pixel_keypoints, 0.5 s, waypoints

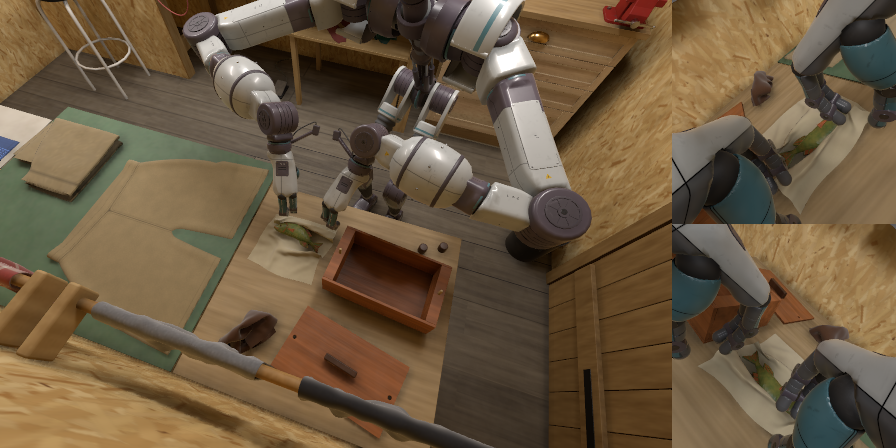R -135 -69 965, -2 46 89, -1 89 -46, 29, tips 22 35 152, 30 83 154, 6 85 154. L 5 -32 953, 0 45 89, 54 -75 38, 35, tips 22 -30 153, 30 -86 155, 6 -86 155. Camera 1690, 2 -48 -88

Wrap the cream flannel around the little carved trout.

R454436528459458527457482523t499495501i500502501m500501501 L502455528508476526496498523t500500500i500500500m500500500
